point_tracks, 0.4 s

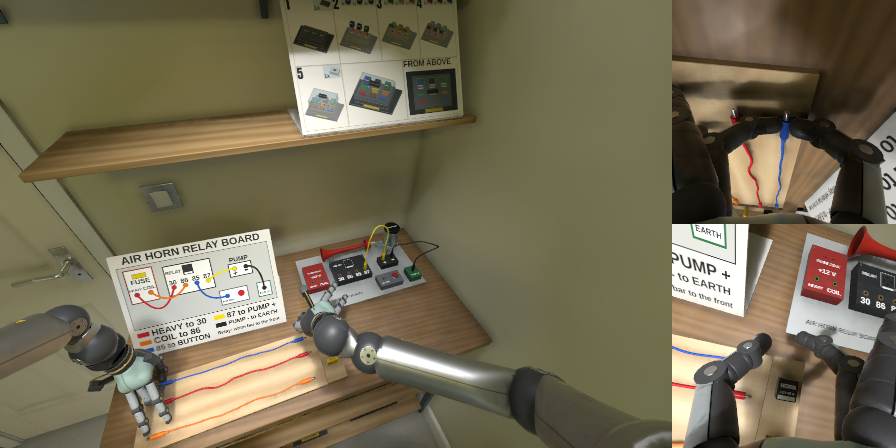R -72 246 772, -28 10 96, 81 -51 29, 23, tips 0 -22 145, 23 97 134, 0 20 146, -23 102 129. L -448 420 712, 22 74 64, -32 -56 76, 5, tips 0 14 128, 23 -96 135, 0 -9 130, -23 -88 141. Base. Camera 792, 0 -77 -64
0: (319.0, 320.6, 0.658)
1: (303.2, 314.8, 0.766)
2: (316.1, 305.6, 0.778)
3: (0.000, -0.022, 0.145)
4: (0.023, 0.097, 0.134)
5: (0.000, 0.020, 0.146)
6: (-0.023, 0.102, 0.129)
10: (131.0, 365.8, 0.635)
11: (163.7, 379.8, 0.721)
12: (162.2, 389.4, 0.702)
13: (0.000, 0.014, 0.128)
14: (0.023, -0.096, 0.135)
15: (0.000, -0.009, 0.130)
16: (-0.023, -0.088, 0.141)
base: (0.000, 0.000, 0.000)

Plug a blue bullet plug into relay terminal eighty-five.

0: (286.9, 342.6, 0.613)
1: (272.3, 337.1, 0.716)
2: (284.9, 324.5, 0.732)
4: (0.023, 0.103, 0.129)
10: (131.2, 366.4, 0.636)
11: (163.9, 380.7, 0.721)
12: (162.7, 388.5, 0.706)
13: (0.000, 0.011, 0.128)
14: (0.023, -0.092, 0.138)
15: (0.000, -0.004, 0.128)
16: (-0.023, -0.087, 0.141)
